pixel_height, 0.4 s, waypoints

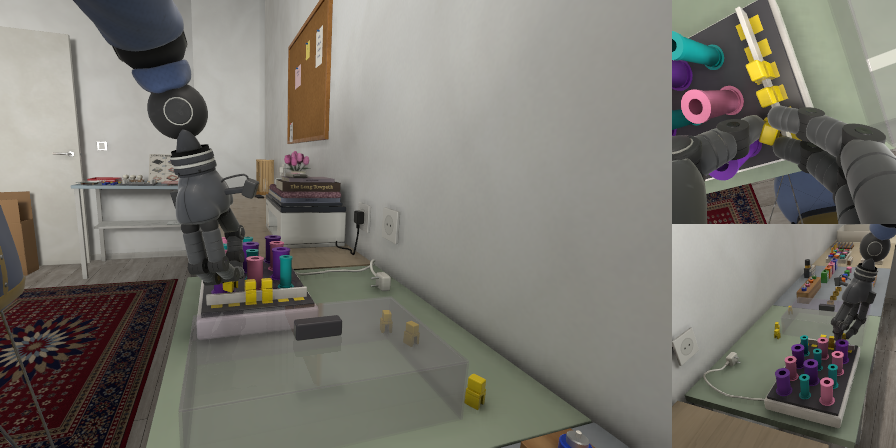R -171 199 564, 19 96 19, -10 21 -97, 5, tips 0 -30 176, 15 -5 167, -15 1 170. Base. Camera 301, 1 18 98, 100 -4 0

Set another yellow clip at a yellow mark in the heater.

R238257131496483497495t500508497i500500500m500489494 B500500500
